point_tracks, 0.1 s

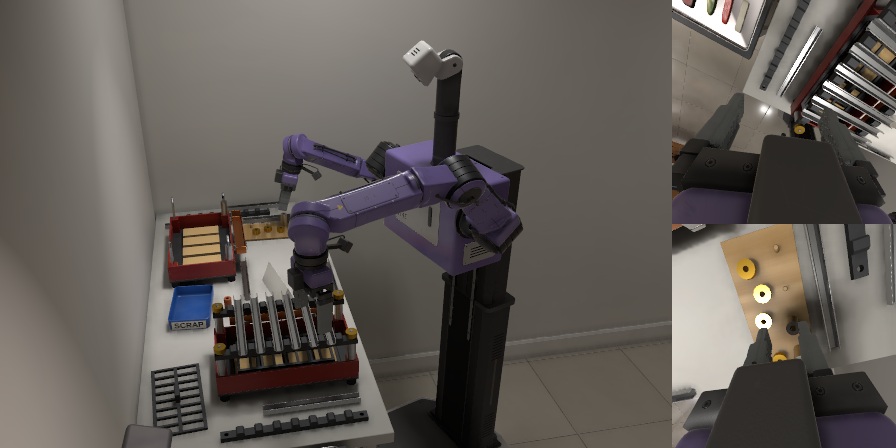R -178 -67 2299, -24 87 42, -8 -45 89, 35. L -48 185 1408, 1 89 46, -49 -40 78, 94. Base. Camera 1975, -1 -89 -46
0: (289.6, 170.5, 2.249)
1: (282.0, 206.5, 2.275)
2: (281.9, 199.5, 2.324)
10: (310.1, 262.9, 1.352)
11: (299.2, 299.7, 1.452)
12: (324.9, 327.5, 1.363)
base: (0.000, 0.000, 0.000)

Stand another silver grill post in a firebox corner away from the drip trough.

0: (291.2, 170.7, 2.258)
1: (283.1, 206.4, 2.286)
2: (283.4, 199.2, 2.335)
10: (309.7, 263.0, 1.352)
11: (298.9, 299.8, 1.452)
12: (324.5, 327.7, 1.363)
